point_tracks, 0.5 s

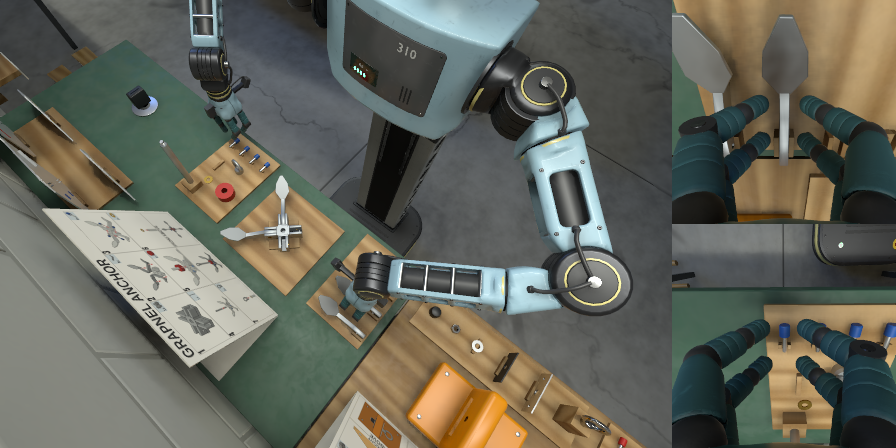R -290 -272 954, -3 38 92, 76 61 -23, 21, tips 19 -19 131, 19 19 131, -19 19 131, -19 -19 131. L 60 175 794, -3 38 92, 65 -70 31, 24, tips 19 20 131, 19 -20 131, -19 -20 131, -19 20 131. Base. Camera 843, 3 -38 -92
0: (220.8, 96.3, 0.843)
1: (227.9, 123.3, 0.959)
2: (238.0, 131.2, 0.949)
3: (0.019, -0.019, 0.131)
4: (0.019, 0.019, 0.131)
5: (-0.019, 0.019, 0.131)
6: (-0.019, -0.019, 0.131)
10: (366.3, 286.8, 0.683)
11: (366.3, 290.1, 0.800)
12: (354.6, 304.4, 0.787)
13: (0.019, 0.020, 0.131)
14: (0.019, -0.020, 0.131)
15: (-0.019, -0.020, 0.131)
16: (-0.019, 0.020, 0.131)
base: (0.000, 0.000, 0.000)

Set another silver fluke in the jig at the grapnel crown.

0: (220.9, 96.3, 0.843)
1: (228.0, 123.4, 0.959)
2: (238.0, 131.2, 0.949)
10: (365.2, 288.8, 0.705)
11: (365.2, 291.9, 0.823)
12: (353.8, 305.8, 0.809)
13: (0.019, 0.021, 0.131)
14: (0.019, -0.021, 0.131)
15: (-0.019, -0.021, 0.131)
16: (-0.019, 0.021, 0.131)
